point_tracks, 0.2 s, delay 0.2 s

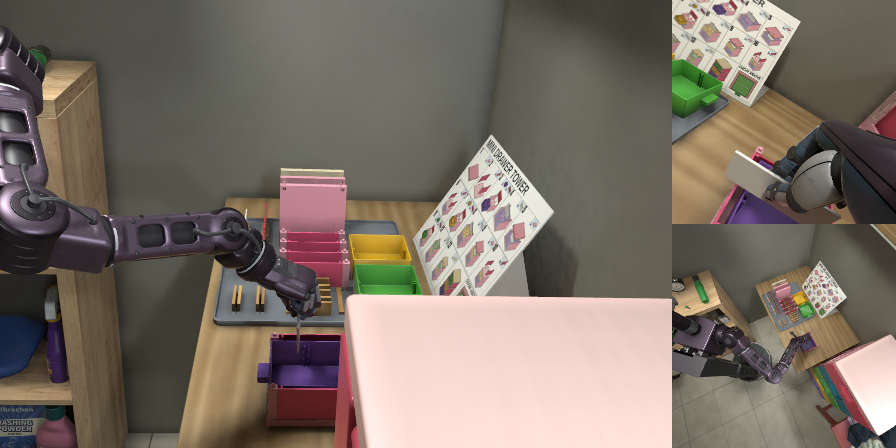R -57 136 1157, 6 79 61, 100 -6 -3, 0, tips 13 31 105, 20 43 106, 5 43 106, -9 36 48, -18 35 44. Base. Camera 1525, 5 -91 -42
0: (291.4, 251.1, 1.083)
1: (292.7, 309.8, 1.157)
2: (305.4, 309.1, 1.156)
3: (0.013, 0.031, 0.105)
4: (0.020, 0.043, 0.106)
5: (0.005, 0.043, 0.106)
6: (-0.009, 0.036, 0.048)
7: (-0.018, 0.035, 0.044)
base: (0.000, 0.000, 0.000)

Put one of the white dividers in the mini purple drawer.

0: (300.9, 275.6, 1.065)
1: (302.1, 334.4, 1.138)
2: (315.3, 333.6, 1.137)
3: (0.015, 0.041, 0.102)
4: (0.019, 0.039, 0.105)
5: (0.005, 0.040, 0.104)
